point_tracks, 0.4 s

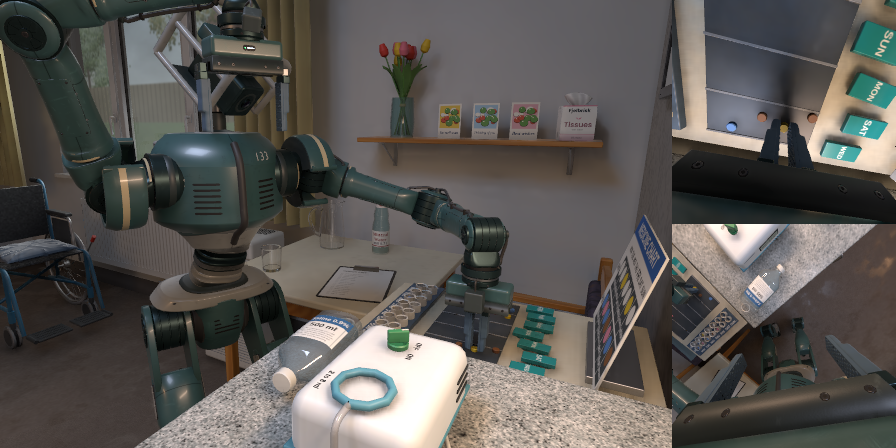R -138 -155 675, 0 97 23, -83 13 -54, 110. L 261 222 819, 0 97 22, 86 11 -49, 12. Base. Camera 1287, 0 -97 -23
0: (241.5, 39.6, 0.648)
1: (283.1, 122.7, 0.710)
2: (203.5, 123.0, 0.640)
10: (478.8, 280.9, 0.792)
11: (483.0, 343.6, 0.811)
12: (465.7, 339.5, 0.827)
base: (0.000, 0.000, 0.000)

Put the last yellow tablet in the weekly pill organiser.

0: (241.4, 39.6, 0.648)
1: (283.0, 122.6, 0.710)
2: (203.4, 122.9, 0.640)
10: (461.2, 261.5, 0.808)
11: (462.6, 322.8, 0.830)
12: (452.1, 320.4, 0.840)
